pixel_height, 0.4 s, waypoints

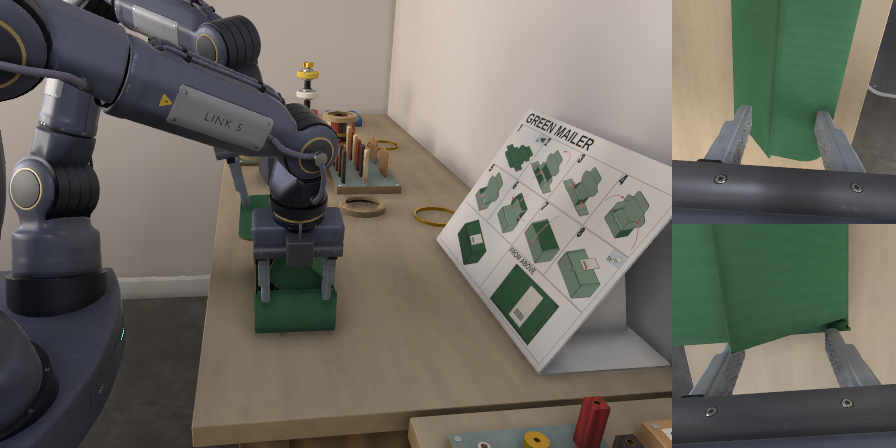R -39 371 651, -3 98 21, 99 0 14, 70. L -96 287 797, 22 97 3, -97 22 -14, 55. Base. Camera 445, 2 39 92, 100 -4 0

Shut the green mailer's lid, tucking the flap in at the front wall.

R295295066499500500499 L265197150500500500501 B500500500
